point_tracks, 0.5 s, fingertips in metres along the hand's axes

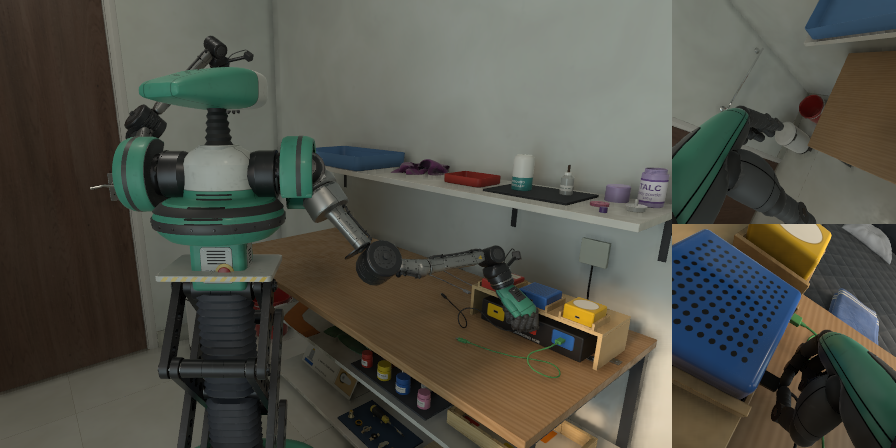R 503 293 1195, 5 91 42, 59 31 -75, 0, tips 17 37 106, 19 53 108, 7 44 64, -10 43 57, -22 41 52. L -365 -401 1537, 1 97 26, -2 26 -97, 96, tips 15 12 123, 21 -106 124, 4 -106 125, -13 -107 122, -28 -104 102. Base. Camera 636, -1 -97 -26
0: (523.9, 292.9, 1.145)
1: (515.1, 328.0, 1.202)
2: (521.7, 331.5, 1.187)
3 thumb: (0.017, 0.037, 0.106)
4 index: (0.019, 0.053, 0.108)
5 middle: (0.007, 0.044, 0.064)
6 ring: (-0.010, 0.043, 0.057)
7 little: (-0.022, 0.041, 0.052)
10: (229.2, 73.3, 1.506)
11: (227.2, 109.3, 1.481)
12: (235.5, 109.1, 1.593)
13 thumb: (0.015, 0.012, 0.123)
14 index: (0.021, -0.106, 0.124)
15 middle: (0.004, -0.106, 0.125)
16 ring: (-0.013, -0.107, 0.122)
17 little: (-0.028, -0.104, 0.102)
base: (0.000, 0.000, 0.000)

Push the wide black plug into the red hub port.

0: (524.9, 292.2, 1.151)
1: (516.1, 327.1, 1.208)
2: (522.7, 330.6, 1.193)
3 thumb: (0.018, 0.043, 0.103)
4 index: (0.020, 0.046, 0.104)
5 middle: (0.007, 0.045, 0.063)
7 little: (-0.022, 0.041, 0.051)
10: (229.7, 73.5, 1.507)
11: (227.8, 109.4, 1.482)
12: (236.0, 109.3, 1.594)
base: (0.000, 0.000, 0.001)
